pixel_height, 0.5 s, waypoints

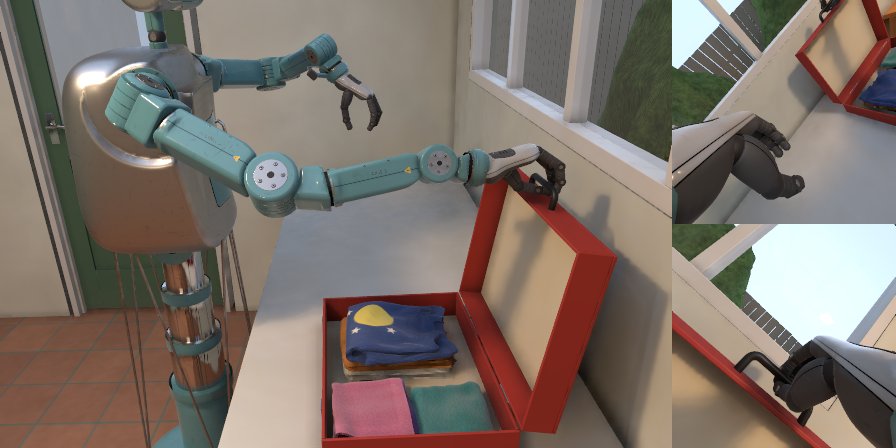R 370 341 948, 71 70 2, 70 -71 2, 0, tips 16 45 120, 21 54 122, 4 55 121. L 50 326 1489, 0 100 0, -97 0 25, 41, tips 15 -19 124, 21 -75 125, 4 -75 125. Base. Camera 749, -2 38 92, 100 5 0

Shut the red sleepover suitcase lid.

R548188410500500500509t498488504i500505504m500499504 L359124423500500500499t500500500i500500500m500500500 B500500500
